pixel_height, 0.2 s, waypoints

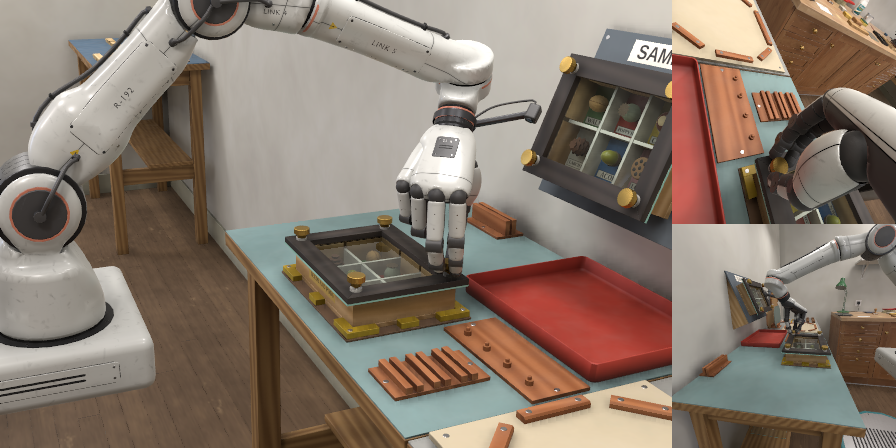R 176 461 1161, 1 100 0, -34 0 -94, 16, tips 21 49 176, 34 86 178, 9 86 178, -14 59 82, -31 59 74. Base. Camera 555, 0 33 94, 100 -1 0

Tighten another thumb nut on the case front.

R450257094501553502486t502515496i498491497m499493497r499501498l500500499 B500500500
